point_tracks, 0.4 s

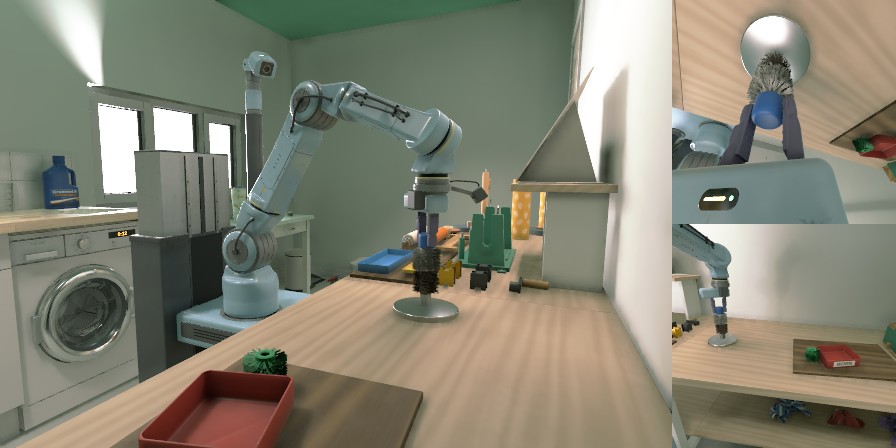R 181 30 778, 0 99 12, 28 11 -95, 31. Camera 1091, 0 -99 -12
0: (431.2, 175.5, 0.764)
1: (423.1, 236.8, 0.802)
2: (436.4, 240.7, 0.754)

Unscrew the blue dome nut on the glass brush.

0: (435.7, 175.4, 0.774)
1: (428.4, 237.5, 0.792)
2: (439.6, 238.2, 0.784)
